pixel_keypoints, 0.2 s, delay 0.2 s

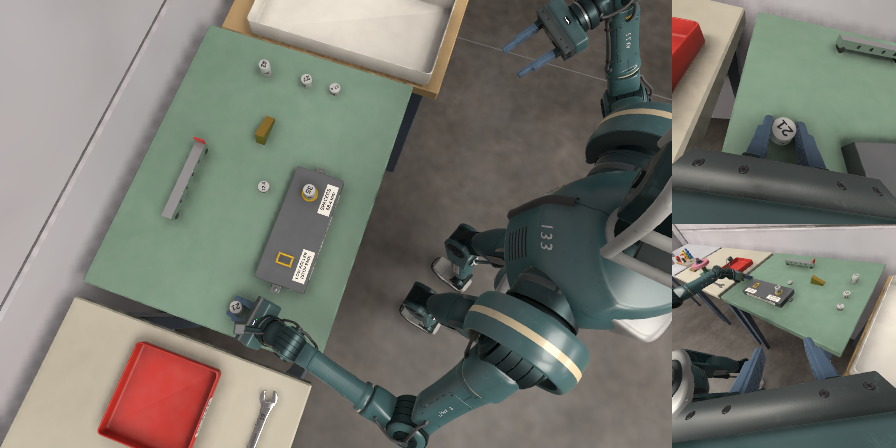R 388 -354 839, -76 46 46, -41 -89 21, 54. L -253 211 986, -72 -24 65, 47 -86 20, 32. Base. Camera 1027, 0 -23 -97

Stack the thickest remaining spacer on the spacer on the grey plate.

L427652491403612491395633493 B500500500
